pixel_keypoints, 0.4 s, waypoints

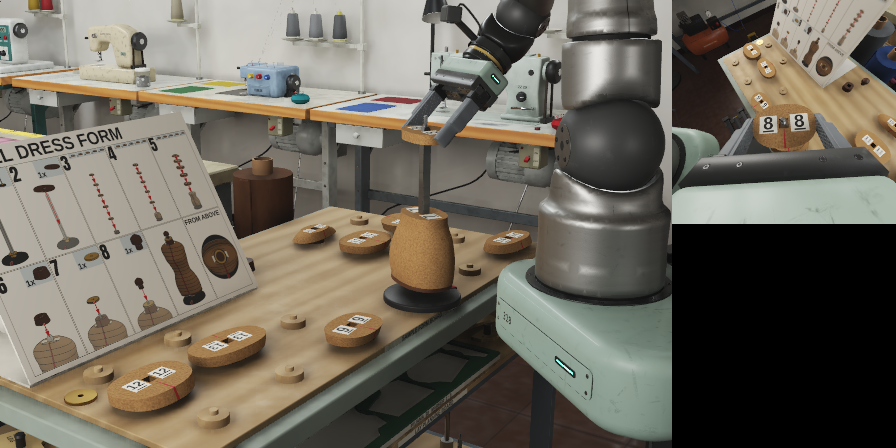R 130 -131 1286, -63 77 -9, -41 -23 88, 84. Base. Camera 492, -1 -96 -27

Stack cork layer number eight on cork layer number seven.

R639341515605444518573425512 B500500500
